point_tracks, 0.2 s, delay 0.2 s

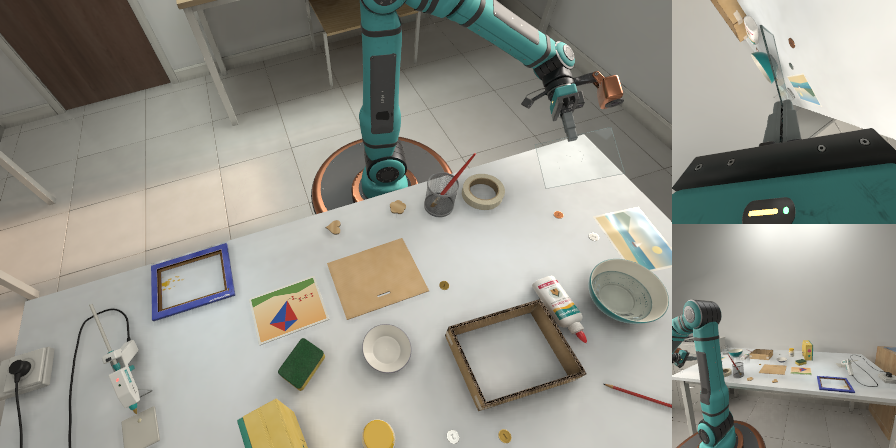R 628 -235 1010, 10 97 -22, 37 17 91, 1. Base. Camera 890, -10 -56 -82
0: (560.6, 94.5, 1.037)
1: (571.7, 133.4, 1.001)
2: (570.2, 136.3, 1.020)
base: (0.000, 0.000, 0.000)

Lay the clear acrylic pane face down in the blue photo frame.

0: (572.2, 97.4, 0.900)
1: (570.8, 148.2, 0.900)
2: (571.7, 148.9, 0.916)
